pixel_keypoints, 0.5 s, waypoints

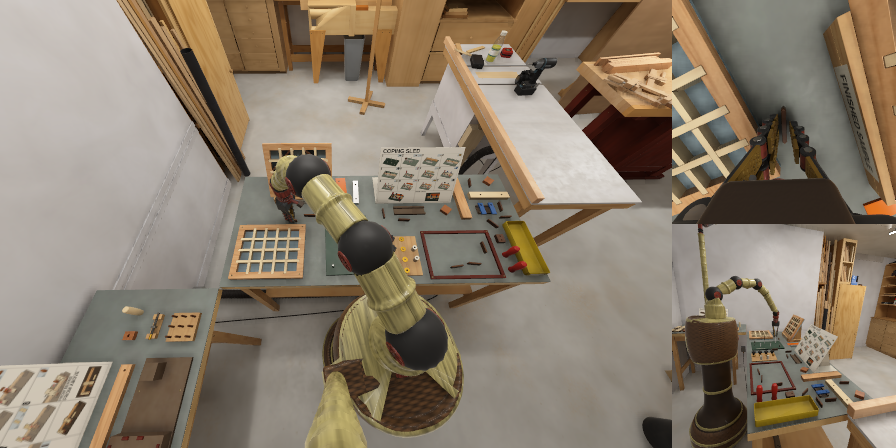R -234 -36 1174, 0 49 87, 35 -82 46, 17. Base. Camera 1887, 0 -49 -87

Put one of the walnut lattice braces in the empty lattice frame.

R450469500454491504455486497 B500500500
